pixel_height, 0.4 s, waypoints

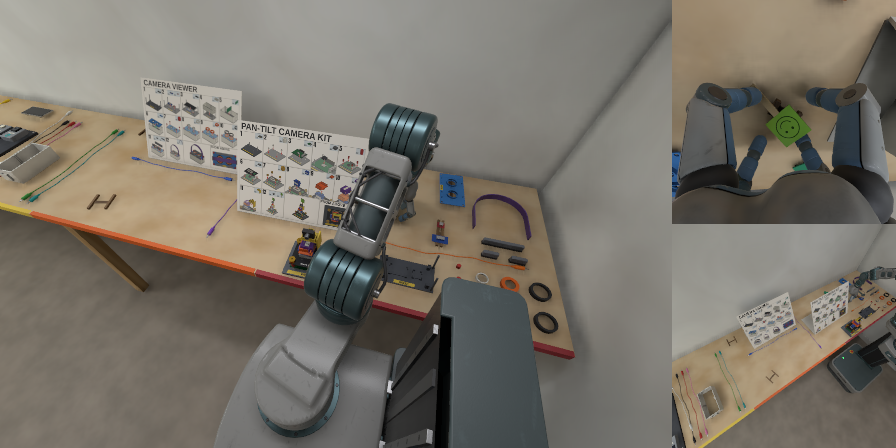R 190 718 671, -9 99 12, -59 -15 79, 62, tips 0 -51 157, 51 0 157, 0 30 160, -50 0 158. Base. Head -74 50. Camera 749, 0 77 64, 100 0 0

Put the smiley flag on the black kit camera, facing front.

R400209050531500523492t500500500i501500500m500492499r500500500
